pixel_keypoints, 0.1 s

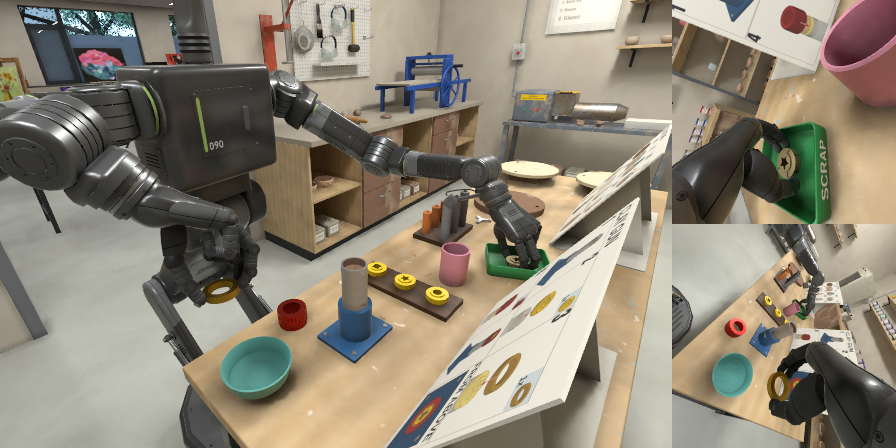R -145 77 424, 24 95 19, 76 -30 58, 38, tips 15 20 125, 24 73 126, 7 72 125, -10 43 56, -22 42 51. L 418 84 787, 34 82 47, -26 -40 88, 46, tips 15 -16 125, 24 -76 125, 6 -77 125, -10 -43 56, -22 -42 51. Base. Camera 1247, -4 -91 -42

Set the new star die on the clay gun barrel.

R354452500367601510400580490t501512498i500495499m500495499r500500500l500500500 L673489500666540506690565494t500506500i500493500m500495500r500502506l500501504 B500500500
